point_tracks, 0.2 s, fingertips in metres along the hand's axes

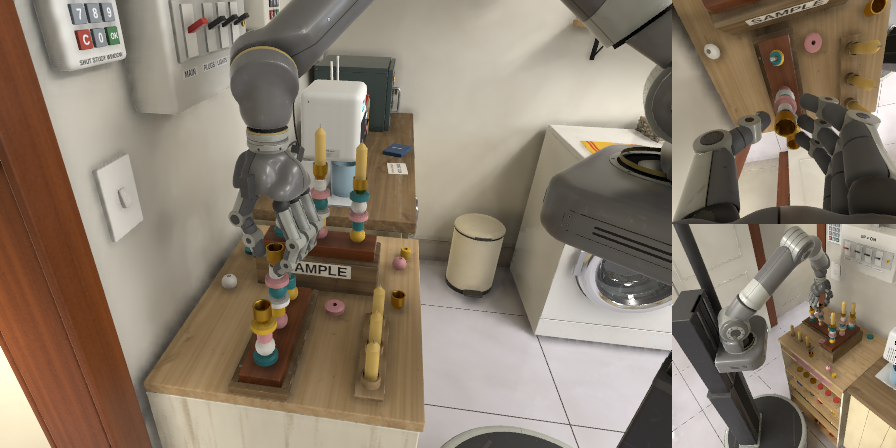R -101 42 689, -2 87 49, 91 22 -36, 36, tips 0 -31 176, 30 28 178, 0 29 178, -30 28 178. Base. Camera 564, 2 -87 -48
0: (269.4, 181.3, 0.631)
1: (258.9, 244.5, 0.699)
2: (288.1, 252.9, 0.679)
3 thumb: (0.000, -0.031, 0.176)
4 index: (0.030, 0.028, 0.178)
5 middle: (0.000, 0.029, 0.178)
6 ring: (-0.030, 0.028, 0.178)
base: (0.000, 0.000, 0.000)

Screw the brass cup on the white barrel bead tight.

0: (269.4, 181.2, 0.630)
1: (261.4, 245.2, 0.697)
2: (285.5, 252.1, 0.680)
3 thumb: (0.000, -0.025, 0.175)
4 index: (0.030, 0.024, 0.178)
5 middle: (0.000, 0.025, 0.178)
6 ring: (-0.030, 0.024, 0.178)
